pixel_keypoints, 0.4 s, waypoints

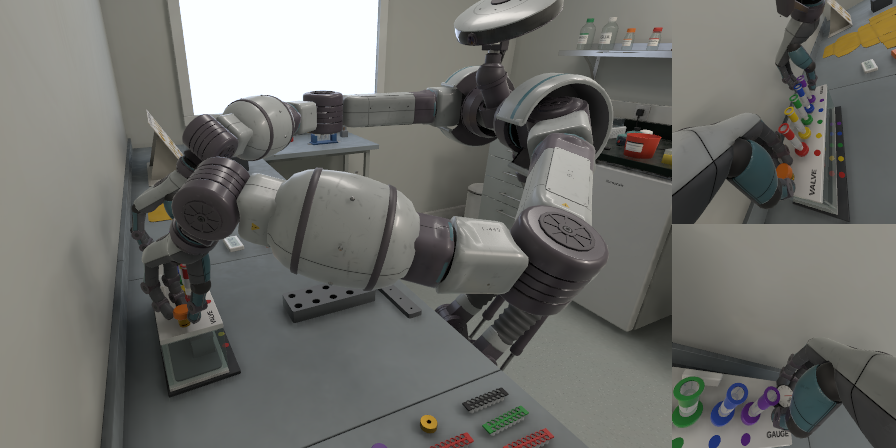R -369 47 869, -1 92 39, -100 1 -5, 32, tips 22 32 153, 34 84 155, 9 83 154. L -251 140 664, -2 92 40, 89 20 -41, 21, tips 22 -39 153, 34 -79 155, 8 -81 154. Base. Camera 544, 1 -92 -40

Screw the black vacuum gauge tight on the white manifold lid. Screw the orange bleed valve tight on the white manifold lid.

R321454499338532498321531504t501511497i499495499m500493498 L337528499352630503343621498t500490497i499508498m500505498 B500500500
